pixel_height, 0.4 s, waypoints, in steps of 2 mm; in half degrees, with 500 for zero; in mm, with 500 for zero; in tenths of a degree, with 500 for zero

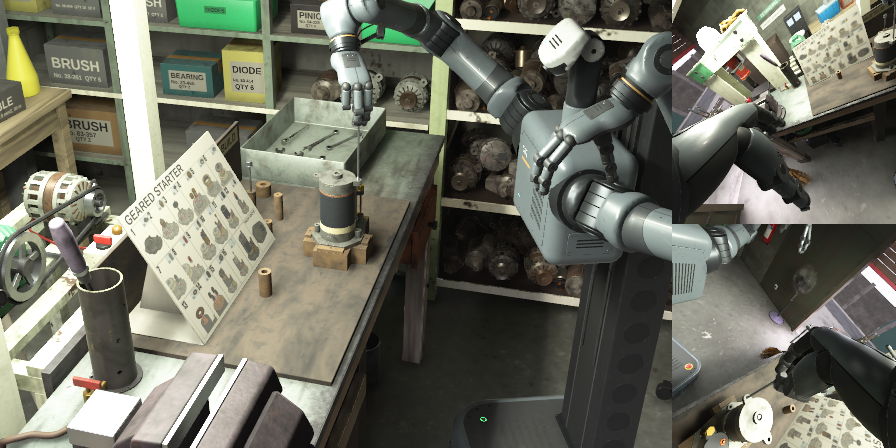R 44 694 1674, 0 100 -6, 22 -6 -97, 5, tips 17 38 123, 25 59 124, 6 59 124, -14 43 56. L 370 598 1197, 0 100 -1, 100 0 8, 96, tips 17 13 122, 29 -106 123, 6 -107 125, -18 -107 121. Base. Camera 1848, 0 49 87, 100 1 0

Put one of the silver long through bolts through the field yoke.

R358145543500500500495t502514495i499493497m500492497r500500500 L574176625 B500500500
